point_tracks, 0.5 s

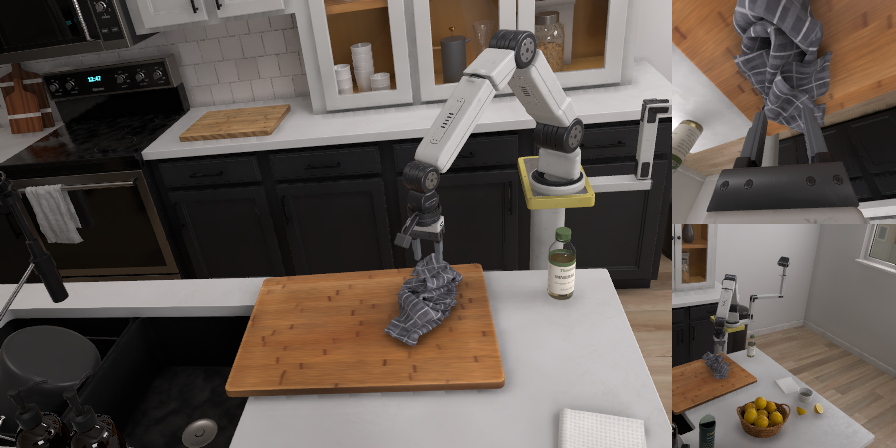R 200 68 1204, 16 86 49, -88 -11 47, 37. Camera 819, -16 -86 -49
0: (422.9, 206.1, 1.145)
1: (439.9, 256.0, 1.191)
2: (414.8, 252.5, 1.217)

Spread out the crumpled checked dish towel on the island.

0: (427.7, 219.9, 1.184)
1: (442.3, 274.0, 1.204)
2: (414.0, 270.6, 1.232)
